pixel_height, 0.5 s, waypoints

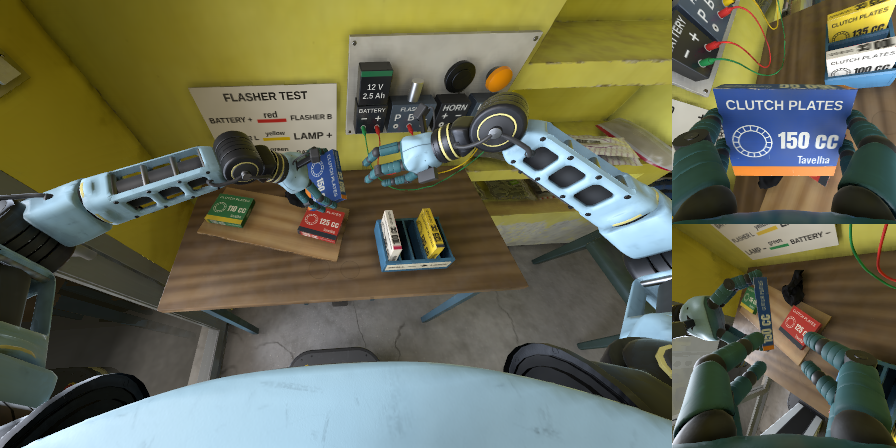R 92 344 363, -65 71 28, 76 56 34, 40, tips 18 -28 131, 19 28 131, -19 28 131, -19 -28 131. L -32 404 399, 61 67 43, 17 42 -89, 112, tips 19 70 128, 19 -69 129, -19 -69 129, -19 70 128. Base. Head -4 56. Camera 619, 0 83 55, 100 0 0

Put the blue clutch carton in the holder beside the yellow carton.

R366165287507497513501t500500500i500501500m500501500r500500500 L329175230511516497496t500469506i500551504m500552504r500452505 B500500500 E500499
